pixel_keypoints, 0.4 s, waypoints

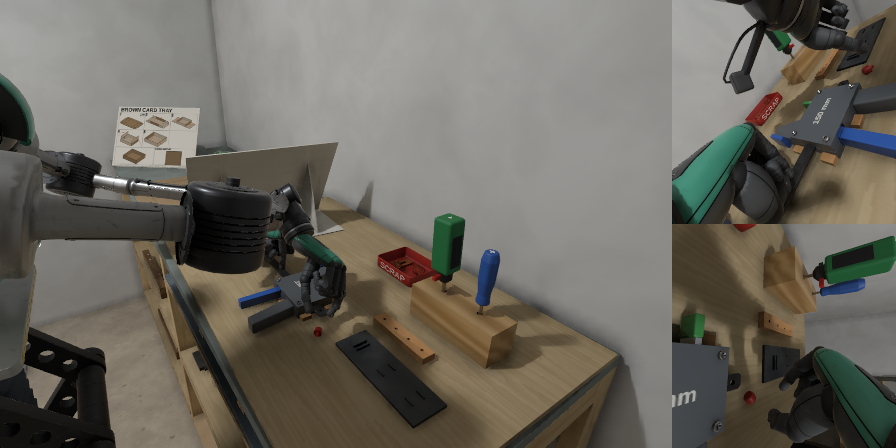R -28 157 726, -13 97 -20, 98 9 -20, 15, tips 15 25 124, 16 67 125, 6 43 74, -10 40 66, -21 39 59. L -132 98 937, 26 89 36, -96 20 20, 0, tips 21 -44 80, 17 -48 124, 7 -43 74, -10 -40 66, -23 -38 59. Base. Camera 508, 0 -92 -40

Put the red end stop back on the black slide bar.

R492544511474635512494639511t500499500i499502500m500500501r500501500l500500500 L429493500t500500501i500498501m500500500r500500500l500500500 B500500500
